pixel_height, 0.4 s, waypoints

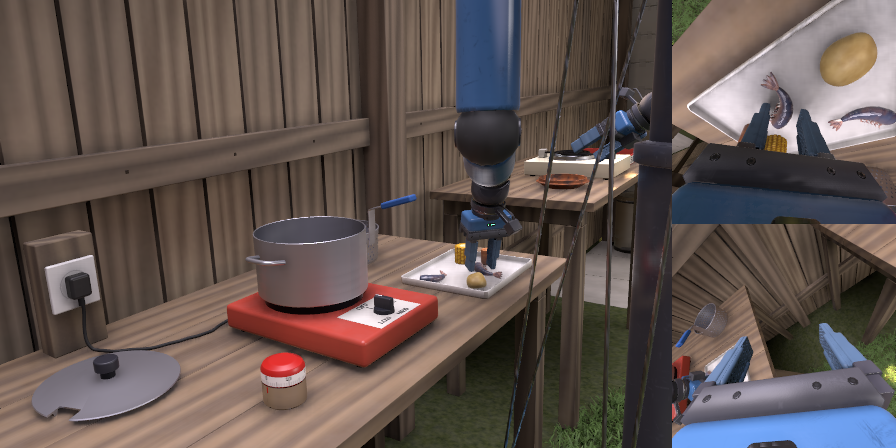R 615 190 1451, -62 57 54, 77 32 55, 94. L 296 394 1234, -5 97 25, -98 0 -19, 39. Base. Camera 423, -1 23 97, 100 6 0

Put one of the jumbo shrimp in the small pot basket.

R588150233 L479264023501500500494 B500500500
